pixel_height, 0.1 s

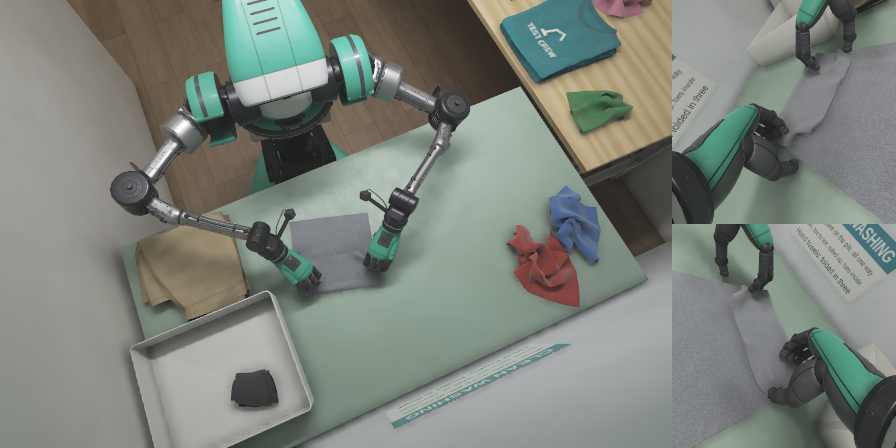R -110 1176 203, 10 99 -6, 80 -12 -58, 52, tips 15 10 124, 21 78 125, 4 77 125, -13 78 121, -28 80 109. L 88 1174 253, -6 99 -10, 44 12 89, 45, tips 15 -17 124, 21 -76 125, 4 -77 125, -13 -77 122, -27 -79 109. Base. Camera 1206, -2 96 29, 100 2 0

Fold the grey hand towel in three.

R306270051500500500499t500503500i500501500m500501500r500501500l500501500 L373253052500500500503t500502500i500498500m500499500r500499500l500498500 B500500500
